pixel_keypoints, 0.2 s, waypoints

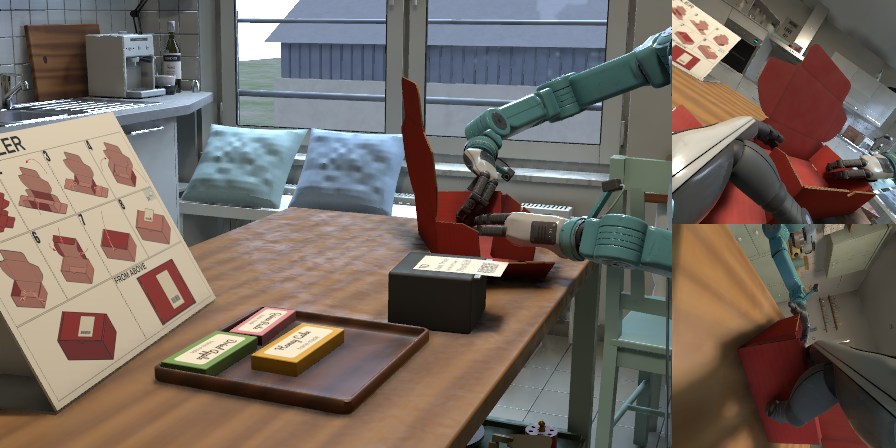R 234 -15 1809, -52 84 -13, 22 -2 -98, 27, tips 15 26 124, 22 67 125, 4 67 125. L 292 4 1596, -8 1 100, 99 7 8, 96, tips 14 24 118, 21 -105 124, 4 -107 125. Base. Camera 1253, 0 -98 -21

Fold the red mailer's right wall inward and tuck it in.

R656405500621487499629486502t499502500i500498500m500499500 L698482496t500500500i500500501 B500500500
